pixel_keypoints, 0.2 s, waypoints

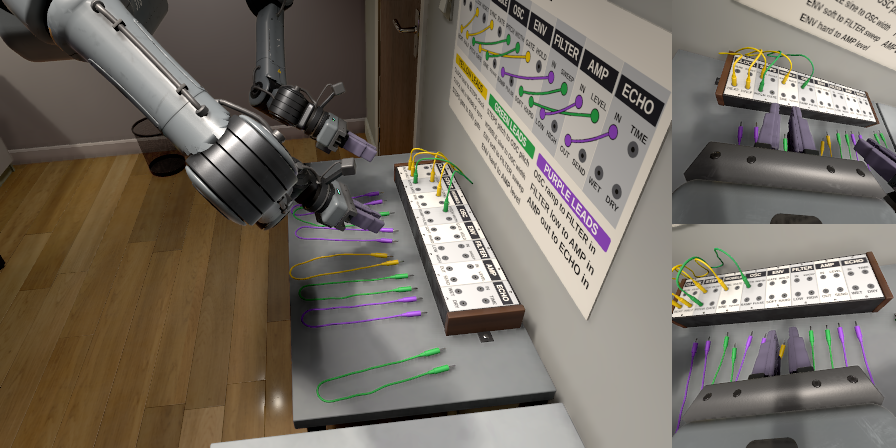R 77 -5 968, 80 35 48, 19 61 -77, 16. L 76 -162 1097, 87 45 21, -2 46 -89, 16. Base. Camera 729, -5 -78 -63

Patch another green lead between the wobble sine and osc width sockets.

R489461500 L485374488533413497532401495 B500500500
